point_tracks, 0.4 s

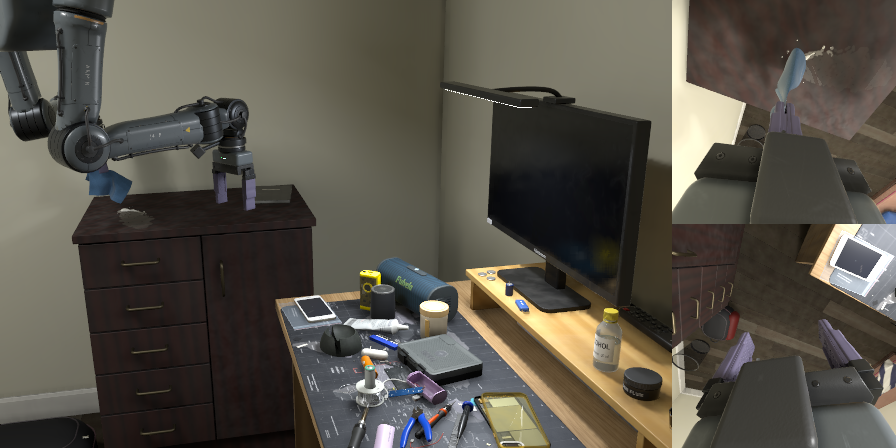R -242 -55 1614, 2 96 28, 73 18 -66, 94. L -729 -173 2111, 15 93 33, 40 25 -88, 2. Base. Camera 550, -2 -96 -28
0: (231.0, 150.4, 1.580)
1: (219.3, 196.3, 1.651)
2: (249.5, 203.9, 1.576)
10: (92.0, 130.2, 2.071)
11: (102.5, 168.3, 2.101)
12: (101.8, 167.0, 2.121)
base: (0.000, 0.000, 0.000)

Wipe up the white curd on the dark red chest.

10: (92.0, 130.1, 2.071)
11: (102.5, 168.2, 2.102)
12: (101.8, 167.0, 2.120)
